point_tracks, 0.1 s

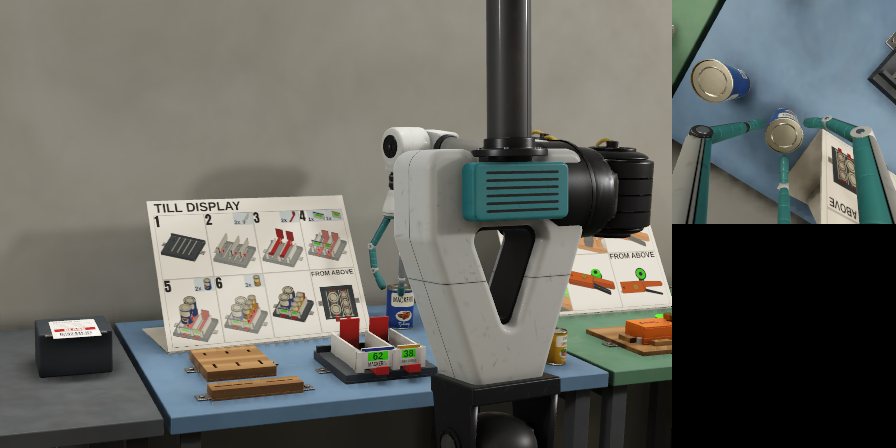R 133 129 1943, -2 99 14, -88 5 -47, 68, tips 0 -40 199, 35 20 200, -35 20 199. Base. Camera 1298, 2 -99 -14
0: (400.9, 228.2, 1.926)
1: (416.9, 283.7, 1.964)
2: (381.1, 287.1, 1.923)
3: (0.000, -0.040, 0.199)
4: (0.035, 0.020, 0.200)
5: (-0.035, 0.020, 0.199)
base: (0.000, 0.000, 0.000)

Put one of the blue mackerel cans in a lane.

0: (401.1, 231.4, 1.927)
1: (415.3, 287.0, 1.962)
2: (383.1, 290.1, 1.925)
3: (0.000, -0.035, 0.199)
4: (0.032, 0.018, 0.200)
5: (-0.031, 0.018, 0.199)
